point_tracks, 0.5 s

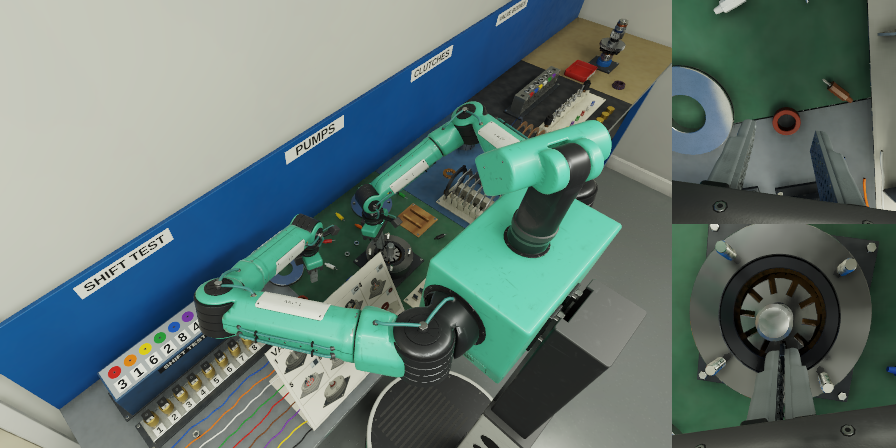R 150 68 1485, 24 70 68, -45 70 -56, 3. L -78 147 1351, 2 64 77, 40 70 -59, 45. Base. Camera 1273, -2 -64 -77
0: (373.2, 218.0, 1.404)
1: (380.8, 240.6, 1.492)
2: (378.2, 245.5, 1.479)
10: (307.1, 247.6, 1.259)
11: (313.6, 279.0, 1.332)
12: (305.9, 262.6, 1.371)
base: (0.000, 0.000, 0.000)

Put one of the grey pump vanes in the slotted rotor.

0: (372.6, 219.0, 1.408)
1: (380.1, 241.7, 1.495)
2: (377.8, 246.0, 1.484)
10: (307.1, 247.5, 1.259)
11: (313.6, 279.0, 1.332)
12: (305.9, 262.6, 1.371)
